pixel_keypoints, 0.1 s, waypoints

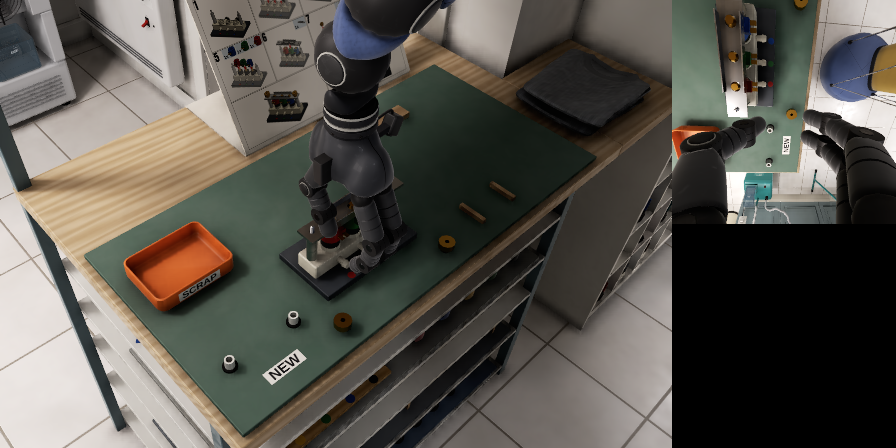R 15 19 860, -1 72 70, 68 51 -52, 47, tips 0 -36 177, 15 34 178, -15 34 178. Base. Camera 785, 4 -69 -72

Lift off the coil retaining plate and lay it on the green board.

R510377521491466520529509518t500500500i500501500m500501500 B500500500
